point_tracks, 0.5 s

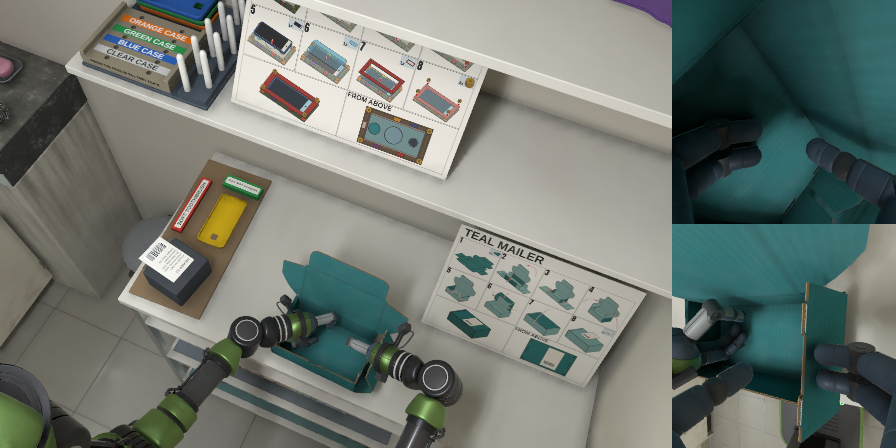R 74 286 1319, -29 6 95, 86 45 23, 47, tips 0 -33 129, 12 31 130, -12 32 130. L -31 263 1444, 51 23 83, 79 -51 -34, 33, tips 0 26 129, 12 -25 131, -12 -24 131. Base. Camera 1407, 5 -50 -87
0: (388.3, 358.9, 1.204)
1: (355.4, 344.2, 1.311)
2: (380.7, 356.3, 1.327)
3: (0.000, -0.033, 0.129)
4: (0.012, 0.031, 0.130)
5: (-0.012, 0.032, 0.130)
10: (294.9, 325.7, 1.345)
11: (331.0, 325.1, 1.435)
12: (314.2, 334.9, 1.453)
13: (0.000, 0.026, 0.129)
14: (0.012, -0.025, 0.131)
15: (-0.012, -0.024, 0.131)
base: (0.000, 0.000, 0.000)

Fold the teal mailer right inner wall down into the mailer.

0: (368.8, 355.4, 1.201)
1: (337.0, 334.3, 1.304)
2: (362.5, 344.5, 1.325)
3: (0.000, -0.033, 0.130)
4: (0.012, 0.031, 0.131)
5: (-0.012, 0.031, 0.130)
10: (294.2, 328.2, 1.355)
11: (331.9, 326.7, 1.442)
12: (314.1, 337.2, 1.463)
14: (0.012, -0.029, 0.133)
15: (-0.012, -0.029, 0.133)
